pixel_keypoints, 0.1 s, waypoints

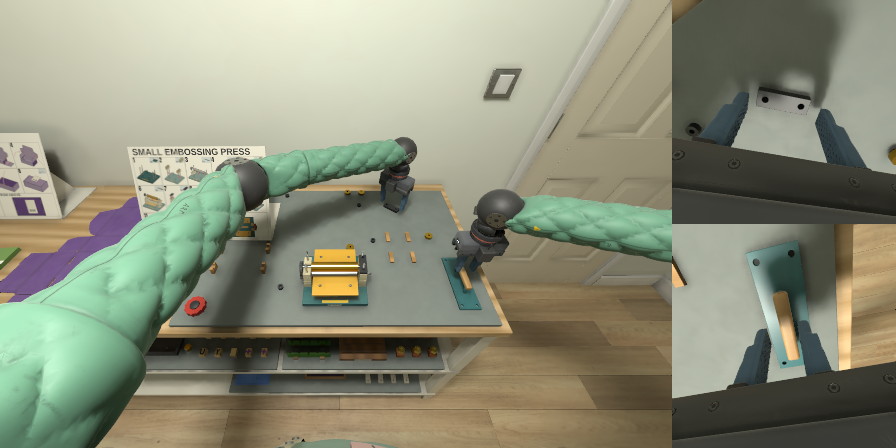R 356 116 708, 0 71 70, 100 -1 1, 30. L 208 -79 955, 0 71 71, 75 46 -47, 72. Base. Camera 664, 0 -71 -71

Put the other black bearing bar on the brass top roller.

R645518500 L559430512565478512544463510 B500500500
